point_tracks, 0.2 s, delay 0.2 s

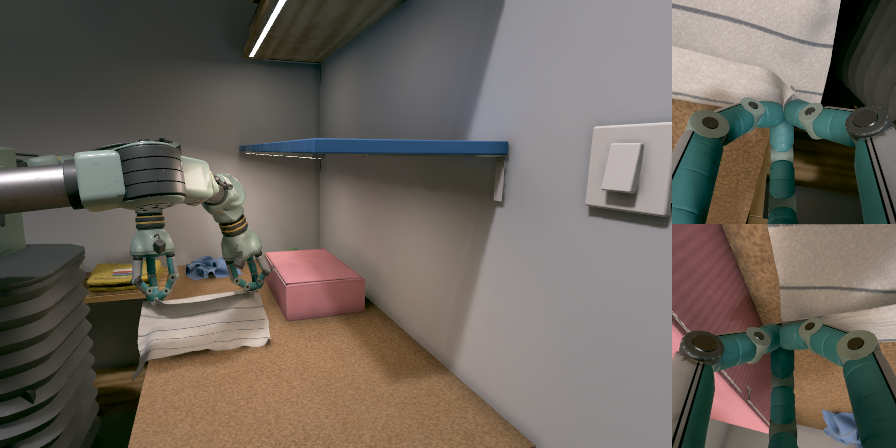R -193 143 1006, 21 86 46, -92 1 39, 0, tips 0 -8 144, 6 0 141, -9 4 143. L -402 160 937, 6 100 4, -45 6 -89, 0, tips 0 9 143, 5 -5 143, -5 -5 143. Base. Camera 385, 1 -99 -17
0: (238.7, 240.6, 0.951)
1: (257.9, 283.0, 1.002)
2: (250.8, 282.6, 1.010)
3: (0.000, -0.008, 0.144)
4: (0.006, 0.000, 0.141)
5: (-0.009, 0.004, 0.143)
10: (150.9, 241.0, 0.932)
11: (151.3, 295.4, 0.928)
12: (158.8, 293.5, 0.946)
13: (0.000, 0.009, 0.143)
14: (0.005, -0.005, 0.143)
15: (-0.005, -0.005, 0.143)
base: (0.000, 0.000, 0.000)

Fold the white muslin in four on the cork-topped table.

0: (240.5, 238.3, 0.911)
1: (262.1, 283.4, 0.958)
2: (251.0, 282.8, 0.969)
3: (0.000, 0.007, 0.134)
4: (-0.013, -0.008, 0.127)
5: (0.014, -0.008, 0.127)
10: (148.4, 238.6, 0.892)
11: (146.5, 296.1, 0.883)
12: (158.7, 293.0, 0.911)
13: (0.000, -0.007, 0.134)
14: (-0.016, 0.009, 0.126)
15: (0.015, 0.008, 0.127)
